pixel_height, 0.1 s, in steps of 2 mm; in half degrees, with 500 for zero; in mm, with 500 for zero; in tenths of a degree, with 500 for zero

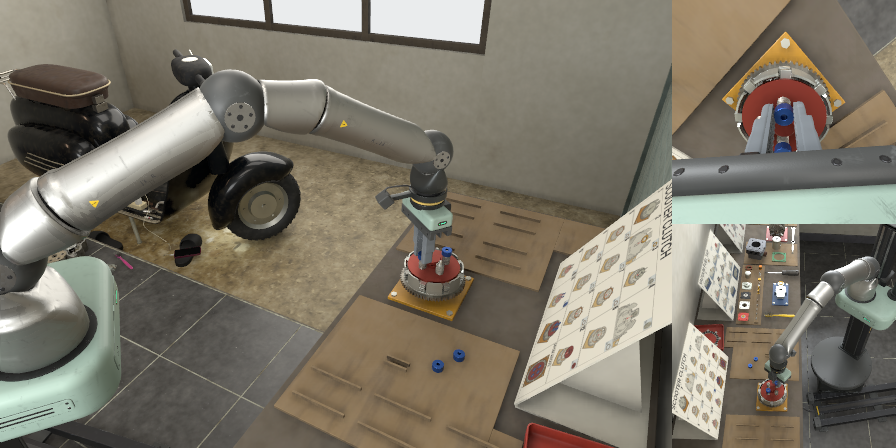R 155 622 815, 0 100 0, -37 0 93, 19. Base. Camera 1506, -2 56 83, 100 3 0

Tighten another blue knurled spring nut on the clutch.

R423252442500558500492 B500500500
